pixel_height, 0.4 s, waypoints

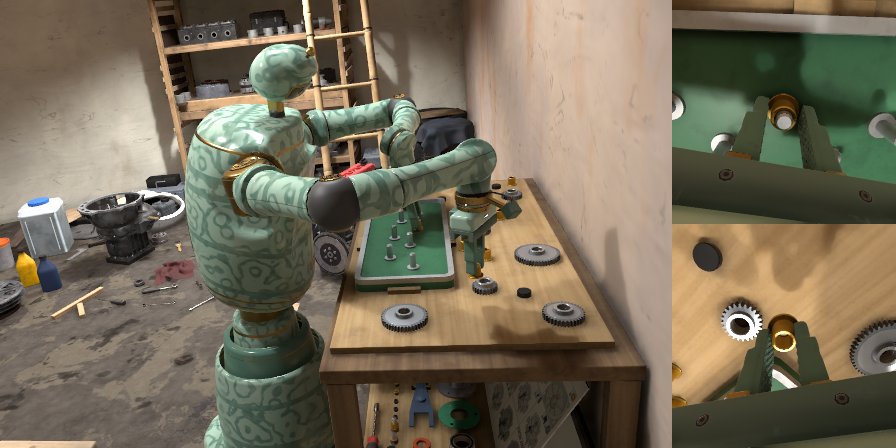R 216 519 1033, -1 100 0, -60 -1 -80, 21. L 146 559 1396, 15 99 -5, -32 0 -95, 29. Base. Camera 617, -4 36 93, 99 11 0

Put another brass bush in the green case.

R450245103501481501479 L418211081500500500500 B500500500
